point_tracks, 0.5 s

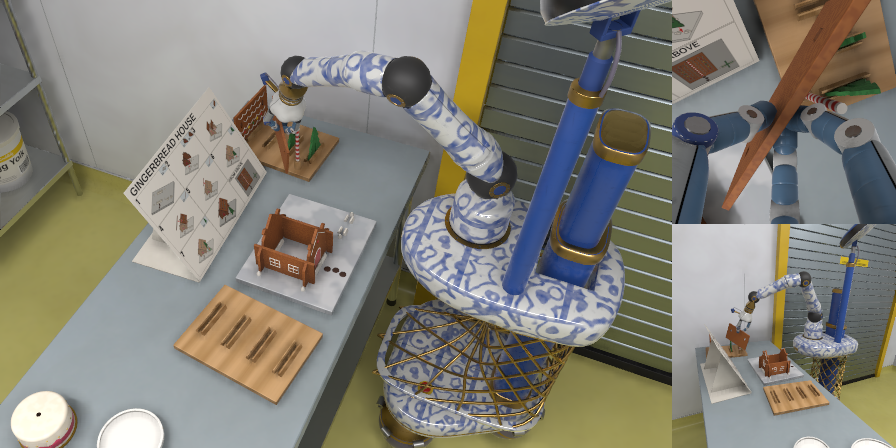R -140 -257 1713, -20 35 91, 95 -15 27, 3, tips 0 -15 147, 6 4 146, -5 4 147. Base. Camera 1313, 3 -67 -74
0: (288.1, 101.4, 1.603)
1: (277.7, 125.8, 1.710)
2: (286.2, 124.8, 1.716)
3: (0.000, -0.015, 0.147)
4: (0.006, 0.004, 0.146)
5: (-0.005, 0.004, 0.147)
base: (0.000, 0.000, 0.000)

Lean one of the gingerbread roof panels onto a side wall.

0: (287.4, 147.2, 1.516)
1: (289.3, 163.7, 1.633)
2: (294.9, 158.2, 1.635)
3: (0.000, -0.006, 0.142)
4: (-0.005, -0.003, 0.139)
5: (0.007, -0.004, 0.138)
